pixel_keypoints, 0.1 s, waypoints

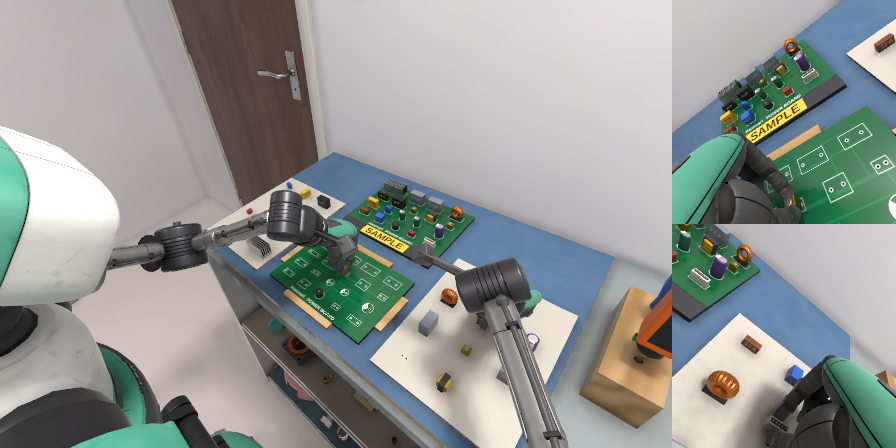R 257 159 569, 10 76 64, 68 -52 51, 2, tips 15 35 125, 16 59 126, 6 44 74, -10 40 66, -22 39 60. L 19 85 684, 11 77 63, -61 55 -56, 0, tips 14 -35 125, 17 -55 126, 6 -44 66, -10 -43 58, -21 -41 53. Base. Camera 551, -10 -76 -64

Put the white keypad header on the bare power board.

R665567500648642503652633498t500508497i501492498m500499499r500501499l500500500 L502495505504568502512556507t502491497i501509497m500500500r500500499l500500500 B500500500
